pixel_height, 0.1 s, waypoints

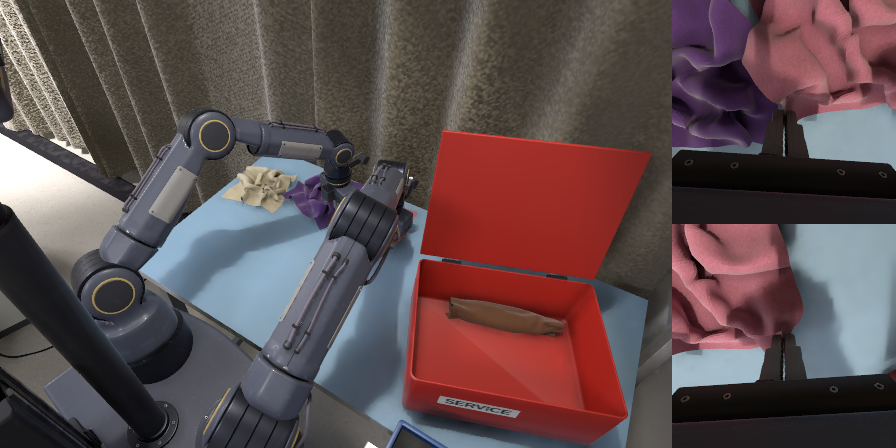R 132 825 743, 5 100 5, 78 -1 -63, 2. L 12 825 843, 5 100 3, 57 0 -82, 2. Base. Camera 868, 0 72 70, 100 0 0

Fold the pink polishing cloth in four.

R385237055503498499498 L336210055500499500498
